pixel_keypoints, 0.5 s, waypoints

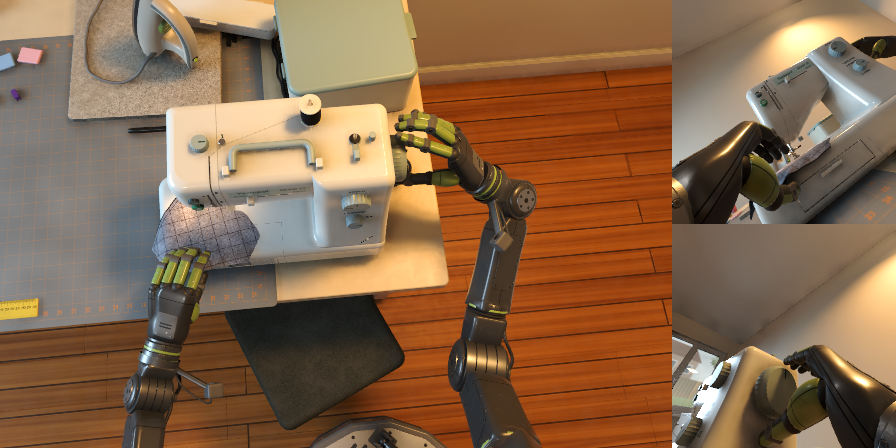R 101 -103 885, -99 -8 7, -2 -54 -84, 96, tips 15 -10 124, 21 103 125, 4 104 126, -12 104 122, -28 101 104. L -231 75 983, 22 -67 71, -14 70 70, 42, tips 15 -18 124, 21 -75 125, 4 -75 126, -12 -75 122, -28 -78 109. Camera 1050, 1 -28 -96

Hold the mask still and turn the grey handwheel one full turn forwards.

R663415498t500500500i500501499m500500500r500500500l500501499 L336666494367600497366563493t501500500i500500500m501500500r500500500l500500500
